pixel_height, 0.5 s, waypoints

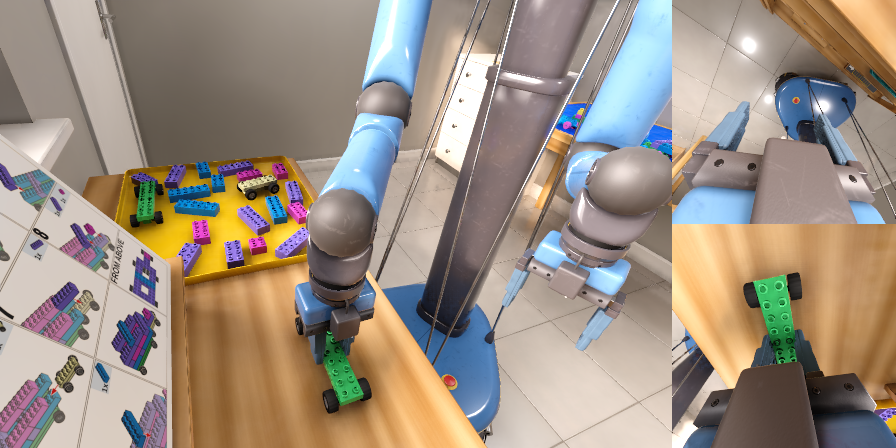R 23 437 312, 0 100 0, -93 0 -37, 31. L 336 378 339, 0 100 0, -71 0 70, 94. Base. Camera 472, 4 57 82, 100 -7 0

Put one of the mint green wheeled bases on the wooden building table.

R329348031500500500470 L545315094498500501500 B500500500
